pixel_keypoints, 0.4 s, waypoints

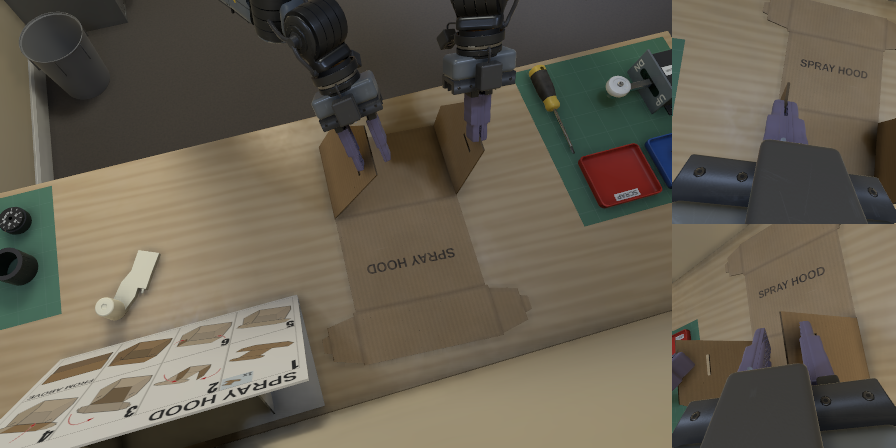R 57 -108 726, 41 77 49, -91 30 29, 34. L 225 -148 730, 13 84 52, -98 19 -6, 2. Base. Camera 819, -1 -33 -94

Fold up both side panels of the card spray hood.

R541317583585400571559415574 L640246503633363503643359503
